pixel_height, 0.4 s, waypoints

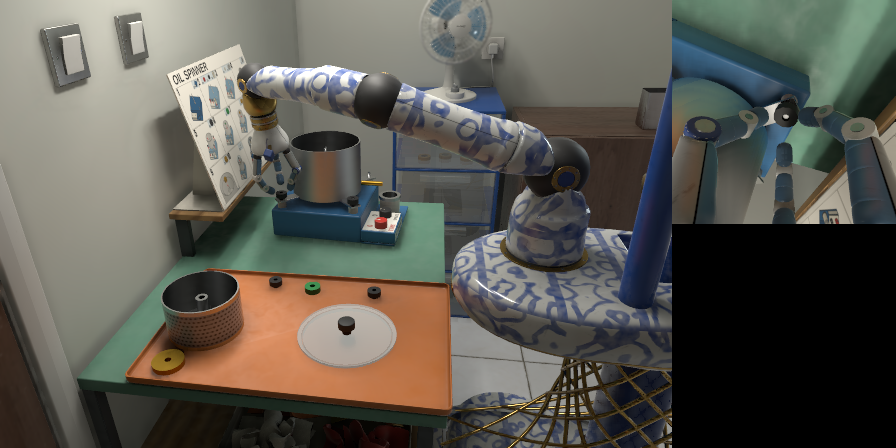R -150 464 1164, 13 99 9, -90 8 42, 38, tips 0 -26 146, 21 12 147, -26 16 148. Base. Camera 594, -2 44 90, 100 4 0

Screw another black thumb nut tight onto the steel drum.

R280192109500512500498t500500500i500500500m504497499 B500500500
